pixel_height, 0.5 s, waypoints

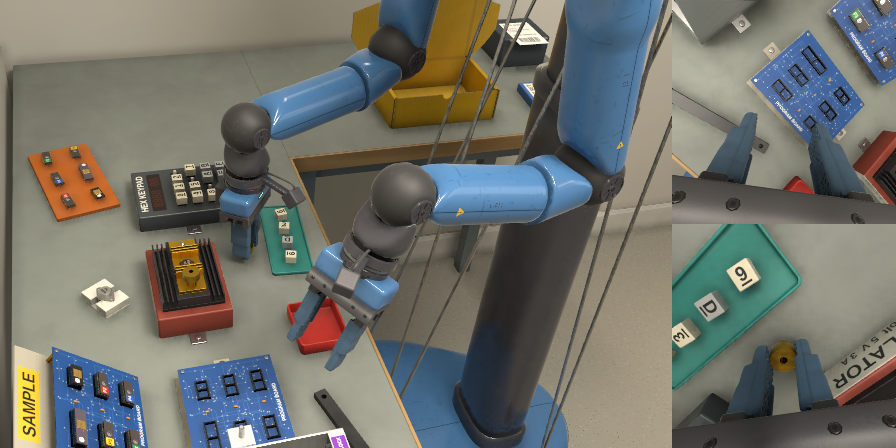R -82 867 1026, 0 100 0, -31 0 -95, 24. L 34 745 698, -38 89 -23, -80 -19 57, 50. Base. Camera 895, 5 62 78, 100 -8 0

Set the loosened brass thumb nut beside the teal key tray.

R245243028500501500518 L316343149 B500500500
